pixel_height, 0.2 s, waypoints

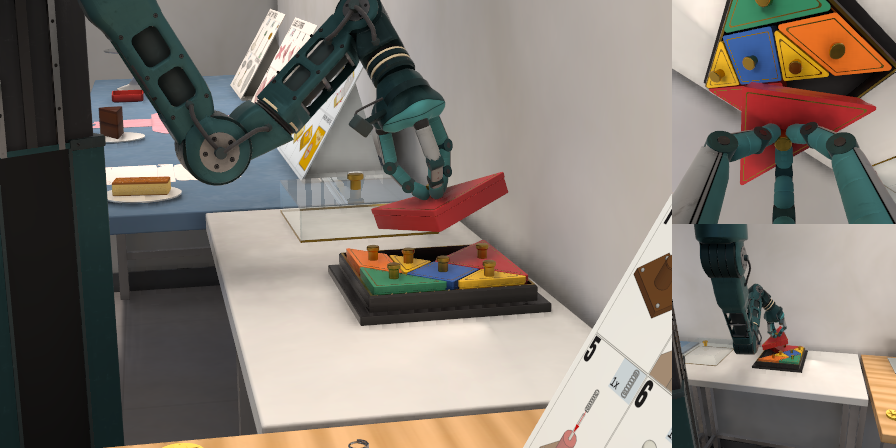R 122 302 1467, 30 95 3, -27 5 96, 9, tips 0 -13 152, 10 6 152, -11 7 152. Base. Camera 439, 0 23 97, 100 2 0

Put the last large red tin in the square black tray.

R423189127493473520491t500509496i490494494m509493494 B501500500
